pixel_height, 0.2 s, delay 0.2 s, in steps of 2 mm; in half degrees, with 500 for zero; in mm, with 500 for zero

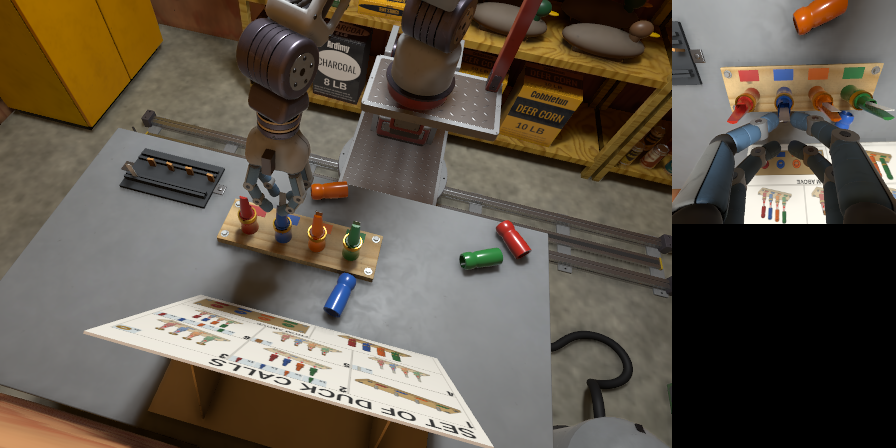R -61 571 403, -4 99 -13, 97 1 -25, 11, tips 18 -12 147, 18 15 147, -18 12 146, -18 -12 146. Camera 1583, 5 85 53, 100 -6 0

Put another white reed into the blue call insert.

R278199505500500500497t500502499i500498500m500500500r500500500
